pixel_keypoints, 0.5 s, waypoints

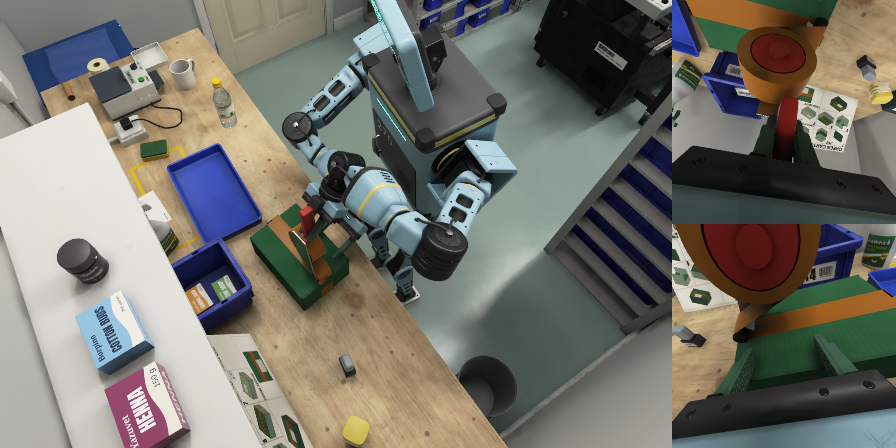R -28 62 1430, -67 73 14, -64 -66 39, 80. L -73 22 1231, -48 77 43, 64 64 -43, 22. Base. Camera 1398, -2 -49 -87

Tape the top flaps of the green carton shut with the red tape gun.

R516489506500549510480516509 L515495473490546485485537474 B500500500
